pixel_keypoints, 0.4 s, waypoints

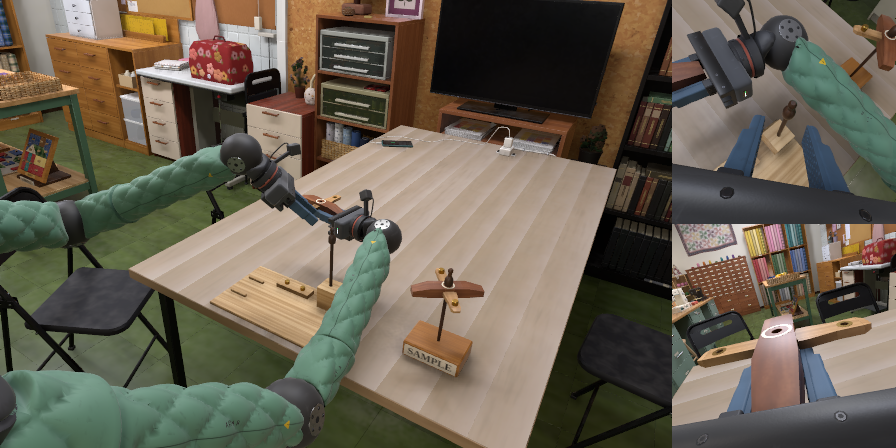R -37 -36 1294, -74 -33 59, 67 -33 66, 30. L -58 -22 1100, 68 60 41, 11 47 -88, 38. Base. Camera 764, 3 -88 -47

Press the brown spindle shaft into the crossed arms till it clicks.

R519500500483481508488477493 L439448500478505497477488497 B500500500
